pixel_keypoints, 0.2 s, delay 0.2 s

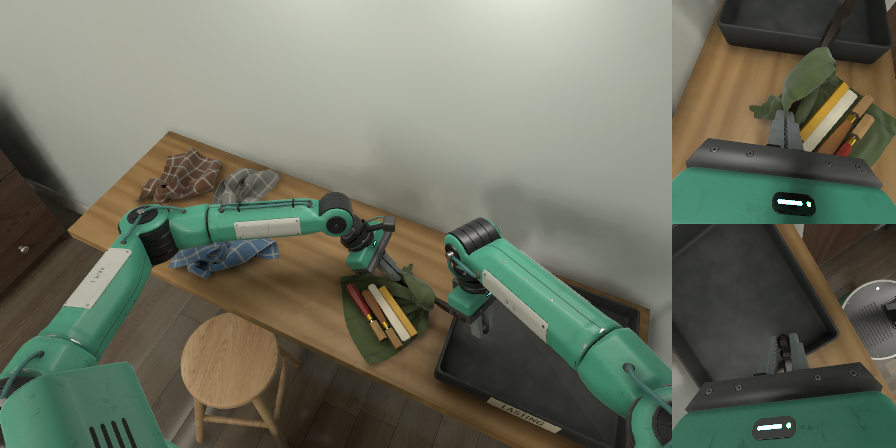R 277 195 875, 25 78 57, -74 53 -40, 18. L 132 111 1022, 64 63 45, -43 77 -47, 2. Base. Camera 927, 0 -60 -80

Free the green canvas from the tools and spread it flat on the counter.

R642587497652648494643661498 L523522504554574506557566503 B500500500
